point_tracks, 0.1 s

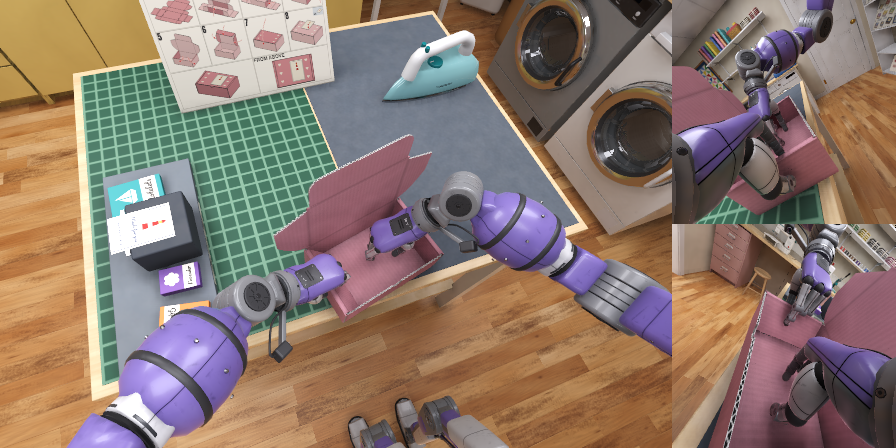R 103 67 757, -7 43 90, -97 17 -15, 22, tips 15 21 123, 15 74 124, 6 44 70, -10 41 62. L -7 124 683, 16 30 94, -81 58 -5, 13, tips 14 -27 123, 15 -64 125, 7 -45 63, -10 -43 56. Base. Camera 719, 6 -44 -90
0: (395.4, 231.1, 0.649)
1: (392.4, 252.2, 0.760)
2: (373.6, 255.8, 0.754)
3: (0.015, 0.021, 0.123)
4: (0.015, 0.074, 0.124)
5: (0.006, 0.044, 0.070)
6: (-0.010, 0.041, 0.062)
10: (319.1, 276.7, 0.570)
11: (324.6, 291.7, 0.682)
12: (338.3, 281.7, 0.684)
13: (0.014, -0.027, 0.123)
14: (0.015, -0.064, 0.125)
15: (0.007, -0.045, 0.063)
16: (-0.010, -0.043, 0.056)
base: (0.000, 0.000, 0.000)

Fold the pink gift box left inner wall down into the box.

0: (395.3, 233.0, 0.655)
1: (393.7, 253.7, 0.767)
2: (373.2, 257.7, 0.760)
3: (0.015, 0.018, 0.124)
4: (0.015, 0.076, 0.125)
5: (0.006, 0.044, 0.072)
6: (-0.010, 0.041, 0.063)
10: (328.9, 270.4, 0.576)
11: (324.6, 291.4, 0.683)
12: (338.2, 282.1, 0.690)
13: (0.015, -0.028, 0.123)
